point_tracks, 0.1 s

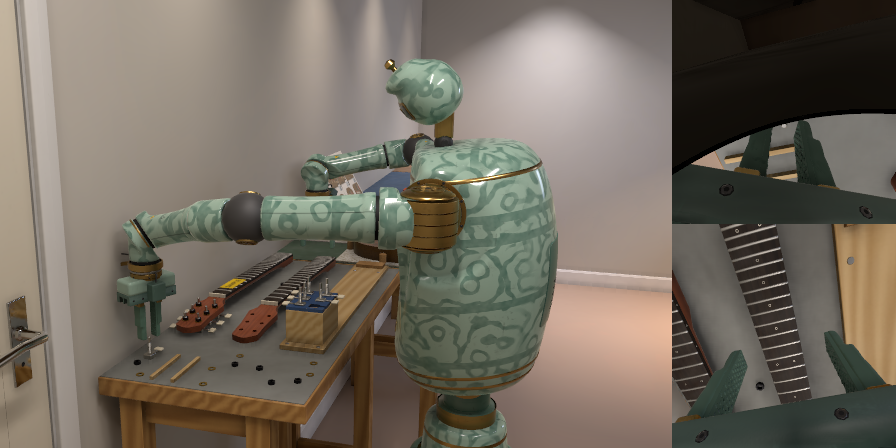R -52 54 2062, 0 98 22, 96 6 -28, 76. L -387 223 1497, -1 98 22, 67 -15 73, 22. Base. Camera 606, 1 -98 -22
0: (316.3, 200.5, 2.036)
1: (300.7, 240.6, 2.076)
2: (332.7, 242.9, 2.049)
10: (145.2, 274.9, 1.471)
11: (156.4, 327.9, 1.512)
12: (139.1, 333.2, 1.481)
base: (0.000, 0.000, 0.000)

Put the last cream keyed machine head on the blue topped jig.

0: (316.3, 200.4, 2.036)
1: (300.7, 240.6, 2.076)
2: (332.7, 242.9, 2.049)
10: (145.9, 283.0, 1.475)
11: (157.1, 335.7, 1.516)
12: (139.8, 341.1, 1.486)
